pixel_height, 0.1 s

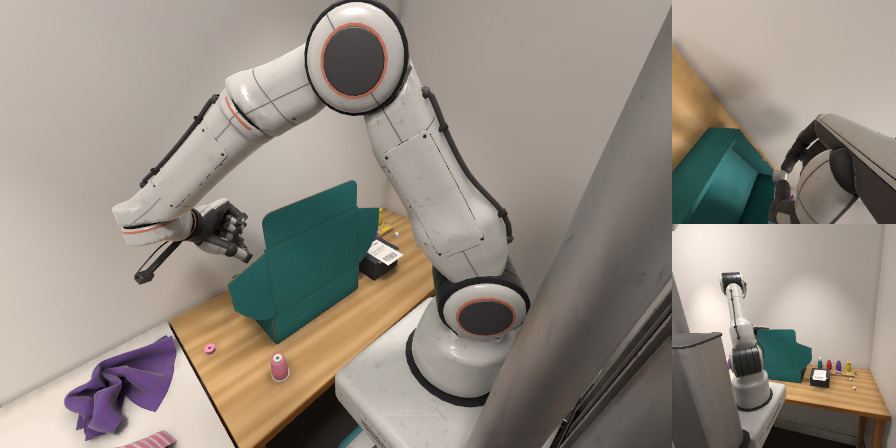R -227 462 611, 63 73 29, -47 6 88, 4, tips 24 48 154, 26 82 157, 9 64 89, -15 61 80, -31 59 72. Base. Camera 675, -1 53 85, 100 1 0

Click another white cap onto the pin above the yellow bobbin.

R258231246498499500496t501506498i501494498m500500500r500501500l501500500 B500500500
